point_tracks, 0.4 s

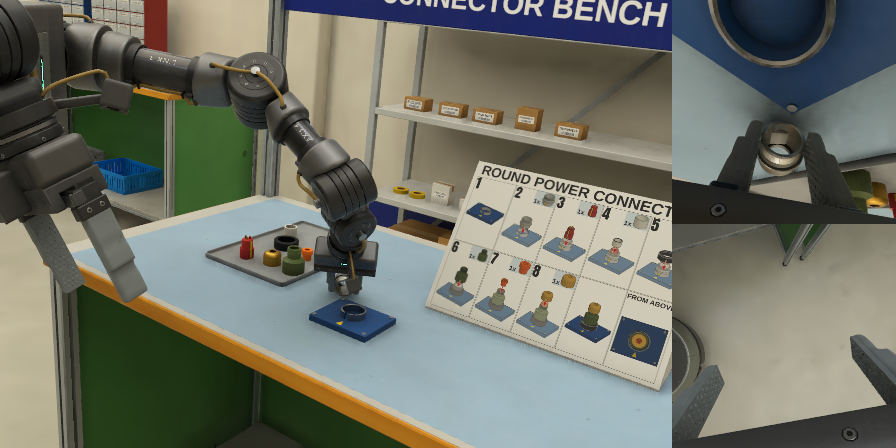R -203 47 585, 35 88 31, 68 -1 -74, 110. L 15 117 1307, -3 61 79, -99 -10 5, 36. Base. Camera 551, 8 -95 -32
0: (26.7, 149.0, 0.548)
1: (66.0, 275.4, 0.633)
2: (131.0, 282.9, 0.537)
10: (345.6, 247.5, 1.212)
11: (328.4, 283.0, 1.308)
12: (358.0, 286.2, 1.306)
base: (0.000, 0.000, 0.000)

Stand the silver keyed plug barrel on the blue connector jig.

0: (26.6, 149.8, 0.547)
1: (66.0, 276.1, 0.632)
2: (131.1, 283.8, 0.536)
10: (345.7, 248.8, 1.211)
11: (330.7, 284.0, 1.308)
12: (355.8, 286.7, 1.305)
